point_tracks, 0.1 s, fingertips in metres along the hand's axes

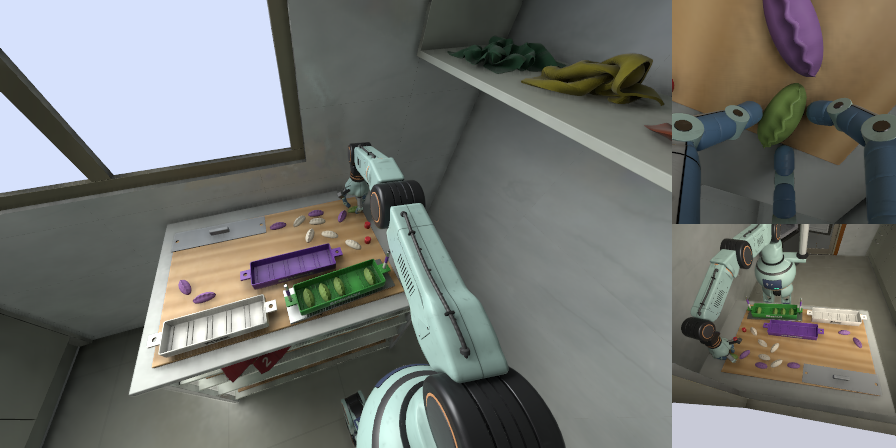R 83 -75 988, 0 67 75, -22 -73 65, 41, tips 0 -28 146, 25 15 146, -25 15 146. Base. Camera 1552, 0 -65 -76
0: (356.4, 182.9, 0.898)
1: (356.6, 210.3, 0.968)
2: (352.6, 200.6, 1.008)
3 thumb: (0.000, -0.028, 0.146)
4 index: (0.025, 0.015, 0.146)
5 middle: (-0.025, 0.015, 0.146)
base: (0.000, 0.000, 0.000)

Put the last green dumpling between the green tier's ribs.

0: (356.2, 183.1, 0.900)
1: (356.5, 210.5, 0.969)
2: (352.4, 200.9, 1.009)
5 middle: (-0.024, 0.014, 0.146)
